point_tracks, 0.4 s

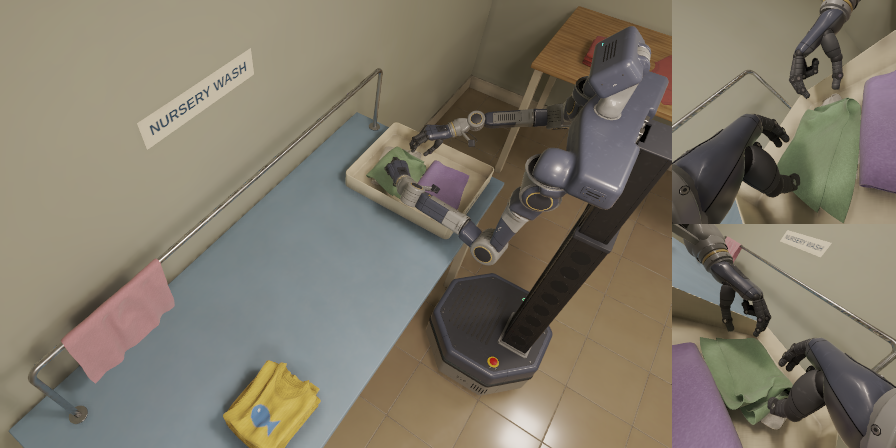R 331 -289 1914, -53 57 62, -84 -23 -50, 50, tips 15 15 124, 24 79 125, 6 80 126, -10 40 66, -22 39 60. L 225 -186 1847, -21 12 97, 3 99 -12, 50, tips 15 -14 125, 24 -79 125, 7 -79 125, -10 -40 66, -21 -39 60. Base. Camera 2218, 3 -61 -79
0: (439.1, 128.6, 1.839)
1: (425.5, 152.5, 1.931)
2: (412.2, 147.0, 1.897)
3: (0.015, 0.015, 0.124)
4: (0.024, 0.079, 0.125)
5: (0.006, 0.080, 0.126)
6: (-0.010, 0.040, 0.066)
7: (-0.022, 0.039, 0.060)
10: (405.0, 166.8, 1.731)
11: (394.5, 183.3, 1.843)
12: (393.6, 165.3, 1.852)
13: (0.015, -0.014, 0.125)
14: (0.024, -0.079, 0.125)
15: (0.007, -0.079, 0.125)
16: (-0.010, -0.040, 0.066)
17: (-0.021, -0.039, 0.060)
base: (0.000, 0.000, 0.000)

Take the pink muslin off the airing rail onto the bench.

0: (440.8, 122.6, 1.814)
1: (429.2, 147.0, 1.914)
2: (412.1, 140.7, 1.871)
3: (0.015, 0.004, 0.124)
4: (0.024, 0.088, 0.125)
5: (0.006, 0.089, 0.126)
7: (-0.021, 0.039, 0.060)
10: (406.1, 161.8, 1.706)
11: (394.6, 181.5, 1.816)
12: (394.3, 158.8, 1.828)
13: (0.015, -0.005, 0.124)
14: (0.024, -0.088, 0.125)
15: (0.007, -0.088, 0.125)
